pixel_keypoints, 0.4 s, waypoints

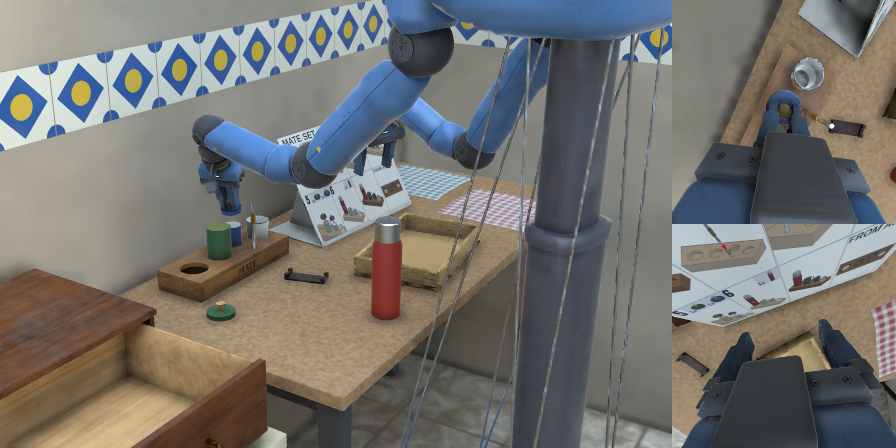R 98 -154 2311, -12 87 47, 73 -24 64, 94. L -256 -54 2094, 12 69 71, 96 10 -26, 18. Base. Camera 866, 0 -93 -36

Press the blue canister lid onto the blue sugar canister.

R542350500 L383416501398470502390469500 B500500500
